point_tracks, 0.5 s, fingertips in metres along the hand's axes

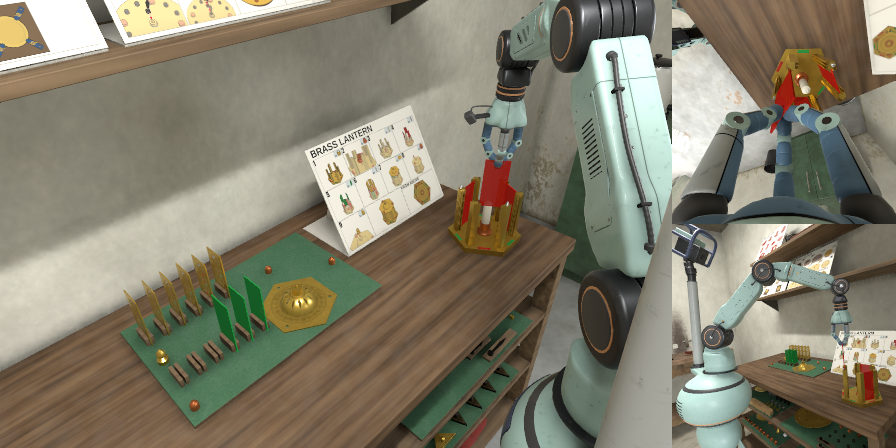R 382 -152 1095, 3 83 56, 27 -54 79, 0, tips 0 -9 147, 6 3 145, -6 4 146. Base. Camera 1587, -5 -82 -57
0: (506.2, 109.2, 1.028)
1: (497.5, 160.3, 1.087)
2: (497.4, 156.7, 1.103)
3 thumb: (0.000, -0.009, 0.147)
4 index: (0.006, 0.003, 0.145)
5 middle: (-0.006, 0.004, 0.146)
base: (0.000, 0.000, 0.000)

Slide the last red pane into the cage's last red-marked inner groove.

0: (504.1, 121.5, 1.045)
1: (495.7, 172.9, 1.097)
2: (495.5, 165.8, 1.126)
3 thumb: (-0.001, 0.013, 0.132)
4 index: (-0.008, -0.016, 0.130)
5 middle: (0.010, -0.015, 0.131)
